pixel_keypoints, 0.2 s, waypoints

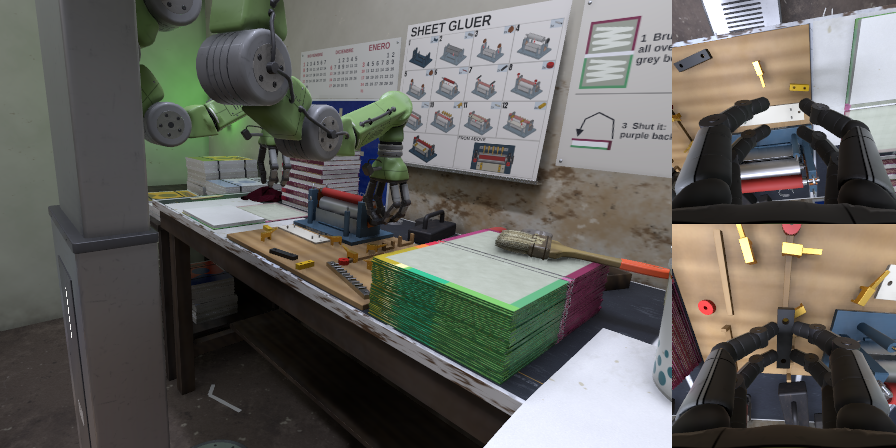R 123 -18 1014, -4 97 25, -72 -20 67, 12, tips 19 -12 146, 18 16 146, -18 14 146, -18 -15 146. L -173 -122 1131, -5 97 25, -51 -24 82, 32, tips 18 24 147, 18 -24 147, -18 -24 147, -18 24 146. Base. Camera 1185, 5 -97 -25

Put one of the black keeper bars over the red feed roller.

R546389544546460547539458538t500513494i500480492m500481491r500518492 L437367500434431497440435503t500500500i500500500m500500500r500501500 B500500500
